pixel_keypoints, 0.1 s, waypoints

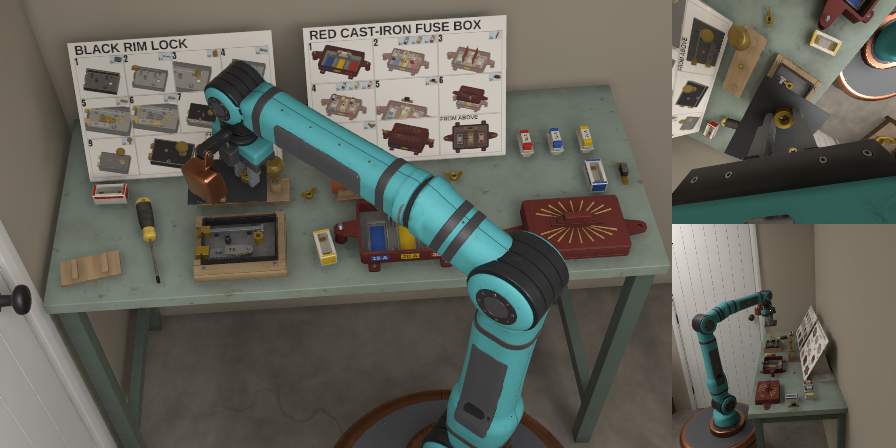R -164 -91 1726, 0 56 83, 74 56 -37, 25. Camera 1521, -4 -62 -78

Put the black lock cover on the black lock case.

R408409540409462535416470541
